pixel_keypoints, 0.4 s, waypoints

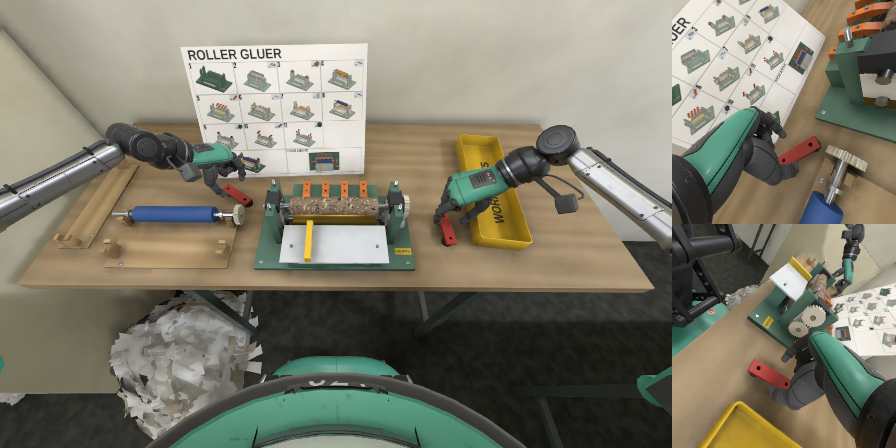R 259 -10 572, -4 55 84, -100 0 -5, 29, tips 15 17 124, 16 76 126, 6 44 66, -10 41 60, -22 39 54. L -255 -97 621, 1 52 85, -58 69 -42, 28, tips 15 -17 124, 15 -76 125, 7 -43 68, -10 -41 60, -22 -41 53. Base. Head 0 50. Camera 1300, 0 -55 -83

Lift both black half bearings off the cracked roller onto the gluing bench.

R644428467628485473604485472t500497500i500504500m500500507r500500503l500500503 L374380496386449494404428499t500504500i500496500m499500506r500502505l501502505 B500500500
